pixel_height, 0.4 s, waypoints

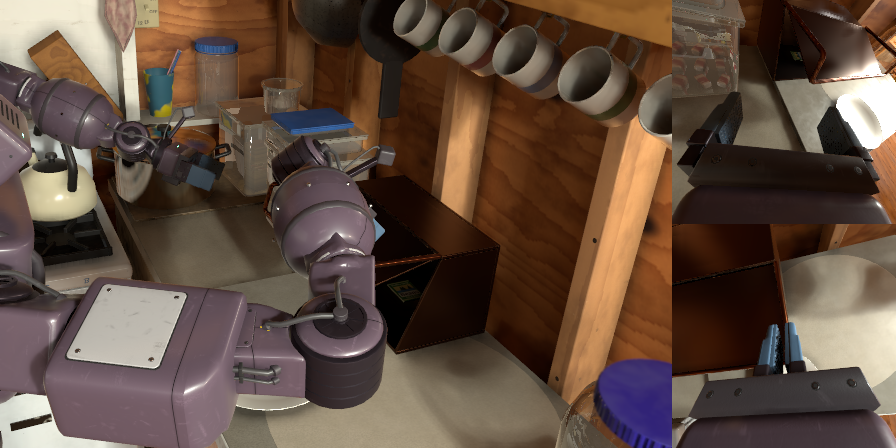R 84 514 1013, 63 72 29, 43 -1 -90, 7. L -219 589 1380, 94 33 -9, -3 -19 -98, 94. Camera 778, 3 44 90, 100 -6 0

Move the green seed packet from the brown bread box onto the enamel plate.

R354247241501500497533 L212174190500500500500
